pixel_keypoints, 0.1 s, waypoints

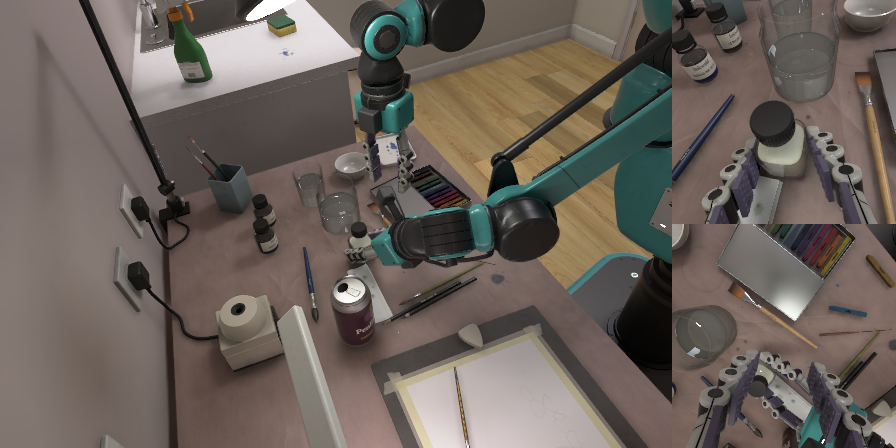R 95 -86 787, 14 72 68, 75 37 -55, 51. L 52 43 852, -41 12 91, 74 -54 40, 44. Camera 1408, -14 -71 -69

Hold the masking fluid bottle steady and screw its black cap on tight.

R563315538536387555597419514 L525524525508520519488543524
